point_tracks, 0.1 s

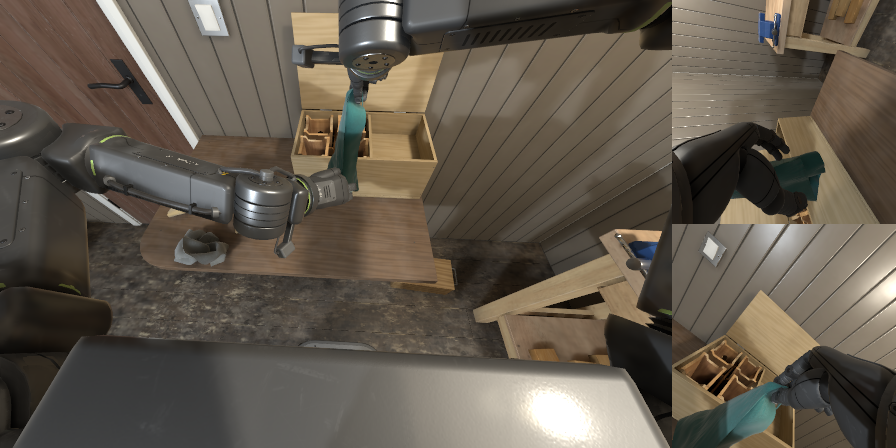R 41 -230 402, 3 30 95, 13 -95 29, 0, tips 14 37 105, 23 41 105, 4 40 105, -9 36 47, -18 35 42. L -15 -63 466, -11 -20 97, -98 17 -7, 49, tips 13 -8 104, 20 -70 105, 5 -70 105, -8 -34 55, -18 -32 50. Base. Head 3 57. Camera 613, 0 -54 -84
0: (364.2, 15.7, 0.287)
1: (357.5, 99.0, 0.399)
2: (358.6, 90.3, 0.405)
3: (0.014, 0.037, 0.105)
4: (0.023, 0.041, 0.105)
5: (0.004, 0.040, 0.105)
6: (-0.009, 0.036, 0.047)
7: (-0.018, 0.035, 0.042)
10: (333.9, 197.7, 0.349)
11: (311.4, 195.2, 0.463)
12: (344.2, 189.8, 0.468)
13: (0.013, -0.008, 0.104)
14: (0.020, -0.070, 0.105)
15: (0.005, -0.070, 0.105)
16: (-0.008, -0.034, 0.055)
17: (-0.018, -0.032, 0.050)
base: (0.000, 0.000, 0.000)
head: (0.051, 1.002)

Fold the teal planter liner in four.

0: (360.2, 17.8, 0.291)
1: (355.1, 99.8, 0.402)
2: (356.5, 91.1, 0.408)
3: (0.015, 0.060, 0.095)
4: (0.016, 0.029, 0.100)
5: (0.004, 0.032, 0.100)
7: (-0.018, 0.035, 0.043)
10: (343.2, 199.3, 0.351)
11: (316.0, 193.2, 0.462)
12: (348.7, 188.5, 0.470)
13: (0.012, -0.009, 0.104)
17: (-0.017, -0.032, 0.050)
